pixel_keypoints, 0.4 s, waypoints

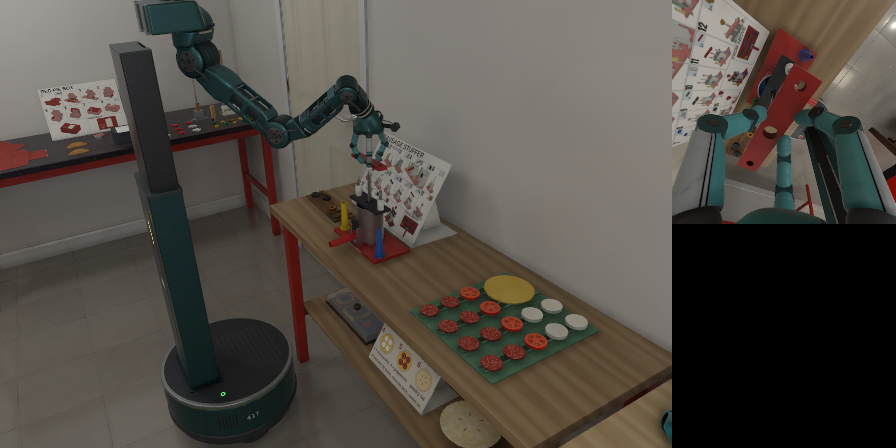R 103 -198 1662, 4 88 47, -88 26 -41, 35, tips 0 -31 153, 20 11 151, -20 12 151. Base. Camera 906, -5 -89 -46

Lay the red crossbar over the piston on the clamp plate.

R532357507538409505527413509t500519492i498490497m501490498 B500500500
